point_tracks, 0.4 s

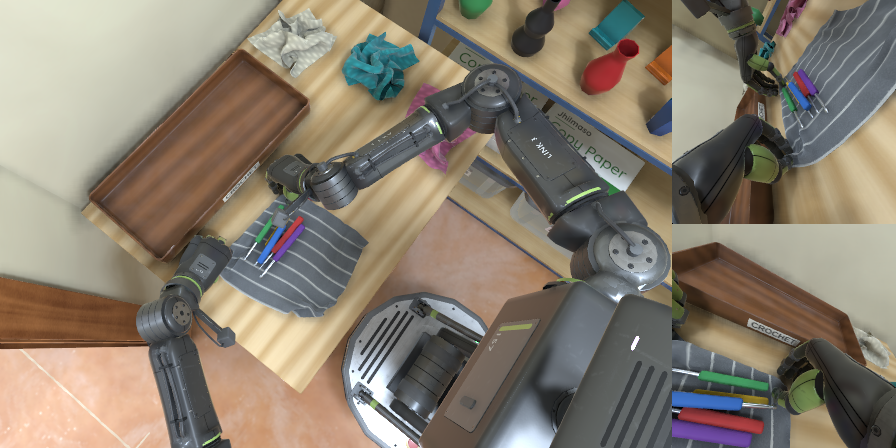R -110 -62 961, -14 35 92, -66 -73 18, 21, tips 15 30 124, 21 65 125, 4 67 125, -12 64 122, -28 66 109. L -241 71 921, -22 1 98, -54 83 -13, 0, tips 16 -42 123, 22 -55 125, 4 -54 125, -13 -50 122, -28 -52 110. Base. Camera 933, 1 -25 -97
0: (284.6, 166.6, 0.850)
1: (288.7, 200.4, 0.957)
2: (276.3, 186.5, 0.964)
3: (0.015, 0.030, 0.124)
4: (0.021, 0.065, 0.125)
5: (0.004, 0.067, 0.125)
6: (-0.012, 0.064, 0.122)
7: (-0.028, 0.066, 0.109)
10: (212.6, 263.2, 0.804)
11: (212.2, 262.6, 0.920)
12: (218.0, 254.3, 0.923)
13: (0.016, -0.042, 0.123)
14: (0.022, -0.055, 0.125)
15: (0.004, -0.054, 0.125)
16: (-0.013, -0.050, 0.122)
17: (-0.028, -0.052, 0.110)
base: (0.000, 0.000, 0.000)

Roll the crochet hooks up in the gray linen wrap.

0: (285.1, 166.9, 0.850)
1: (287.2, 198.5, 0.958)
2: (277.8, 188.0, 0.963)
3: (0.015, 0.034, 0.124)
4: (0.021, 0.058, 0.125)
5: (0.004, 0.058, 0.125)
6: (-0.012, 0.058, 0.122)
7: (-0.028, 0.060, 0.109)
10: (212.7, 263.2, 0.804)
11: (212.2, 262.7, 0.920)
12: (218.0, 254.2, 0.923)
13: (0.016, -0.050, 0.119)
14: (0.021, -0.048, 0.122)
15: (0.004, -0.051, 0.124)
17: (-0.028, -0.051, 0.110)
